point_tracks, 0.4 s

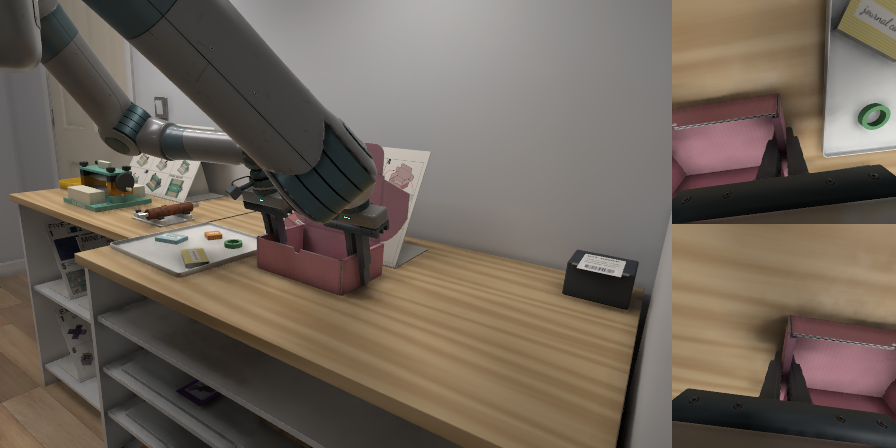R 53 111 963, 12 88 46, -80 -19 57, 9. L -134 71 1091, 12 88 45, -80 -18 57, 9. Base. Camera 375, 4 -96 -26
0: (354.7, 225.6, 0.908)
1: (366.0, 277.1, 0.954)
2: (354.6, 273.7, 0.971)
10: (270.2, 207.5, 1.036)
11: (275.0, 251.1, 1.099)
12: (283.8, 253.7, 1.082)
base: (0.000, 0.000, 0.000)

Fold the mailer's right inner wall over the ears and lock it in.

0: (355.3, 227.4, 0.907)
1: (369.9, 280.0, 0.948)
2: (351.8, 274.5, 0.974)
10: (270.3, 207.9, 1.037)
11: (272.4, 250.8, 1.104)
12: (286.5, 254.9, 1.078)
base: (0.000, 0.000, -0.001)
